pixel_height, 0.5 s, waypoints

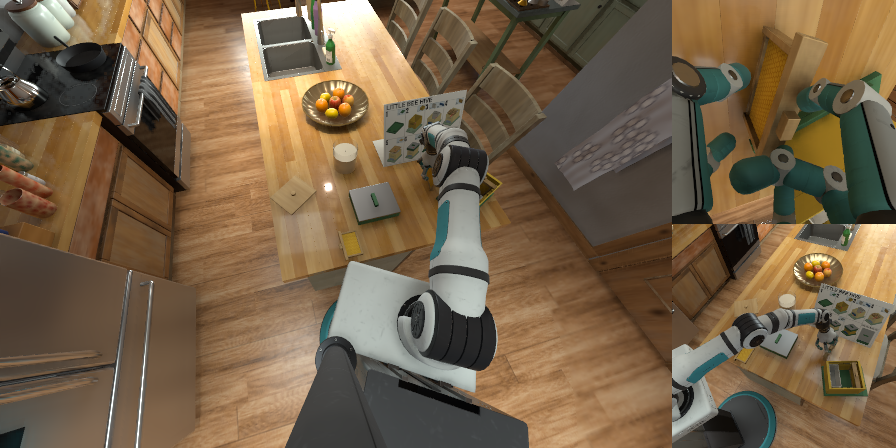R 477 870 690, 40 91 2, 77 -33 -55, 54, tips 0 -53 146, 29 -9 147, -13 -17 93, -18 24 146, -51 -16 147. Base. Camera 968, 0 91 42, 100 0 0

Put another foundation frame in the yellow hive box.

R434169098500500500475t500525500i488504501m500500500r508489501l518506501 B500500500
